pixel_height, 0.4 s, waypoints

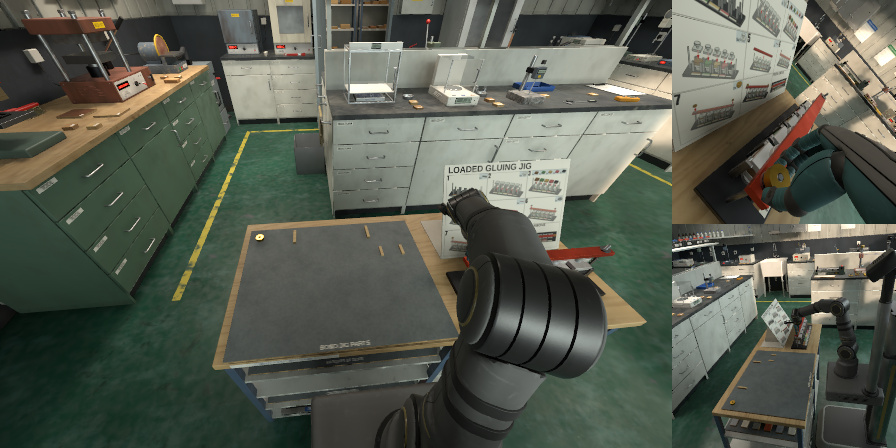R 365 493 425, 0 100 1, 98 0 18, 19, tips 13 24 104, 17 57 105, 3 54 105. Base. Camera 633, 0 67 75, 100 0 0

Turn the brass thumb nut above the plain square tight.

R475255141500500500504t500498500i500502500m500503500 B500500500
